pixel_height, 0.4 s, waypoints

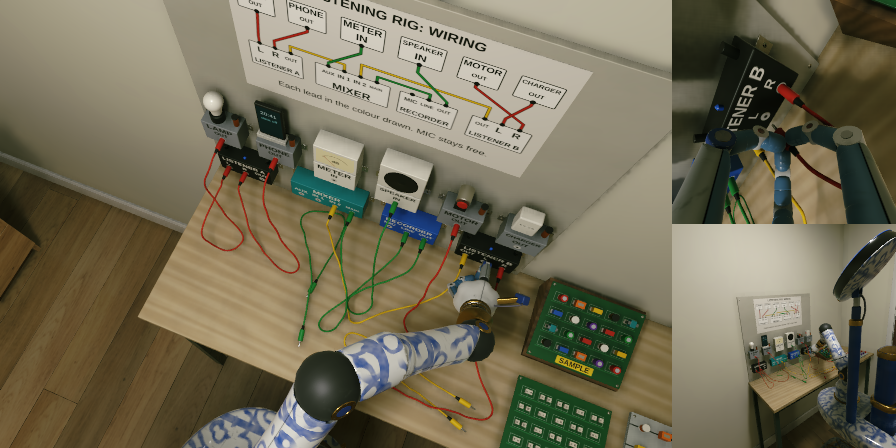R 326 1174 353, 27 69 67, -26 72 -64, 5, tips 0 -7 128, 12 4 133, -11 5 133. Base. Camera 1282, 1 93 38, 100 -1 0

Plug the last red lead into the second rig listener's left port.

R479274112509507497495t500498502i493499496m506498496 B500500500
